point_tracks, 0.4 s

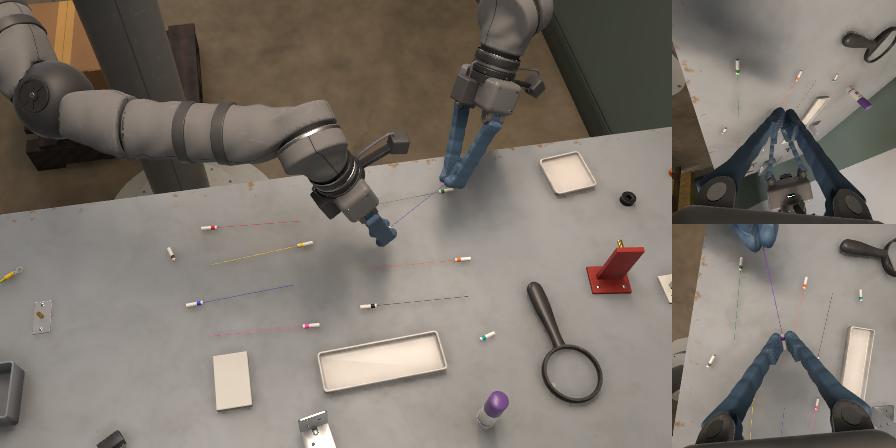R 69 11 996, 42 46 78, 46 64 -62, 5. L 177 -69 998, -26 88 39, 33 46 -82, 0. Camera 926, 0 -52 -85
0: (348.8, 190.6, 0.902)
1: (376.6, 225.2, 1.003)
2: (384.9, 235.8, 0.988)
10: (480.5, 101.4, 0.951)
11: (455.7, 180.0, 0.990)
12: (449.4, 174.6, 1.006)

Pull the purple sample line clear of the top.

0: (347.3, 191.8, 0.902)
1: (376.5, 227.2, 1.002)
2: (383.2, 235.8, 0.989)
10: (494.0, 90.4, 0.949)
11: (468.6, 169.6, 0.988)
12: (462.1, 164.4, 1.004)
